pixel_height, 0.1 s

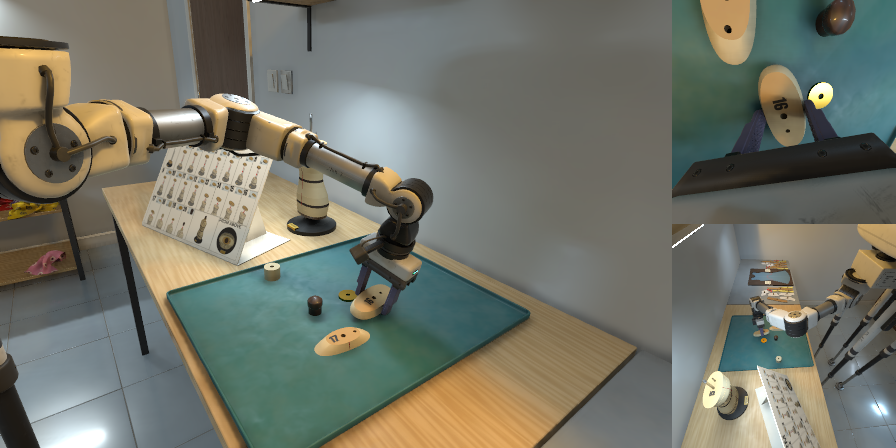R 82 420 653, -21 97 16, -75 -26 61, 55. Base. Camera 447, 1 37 93, 100 -2 0

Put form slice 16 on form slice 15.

R372297027501500501498
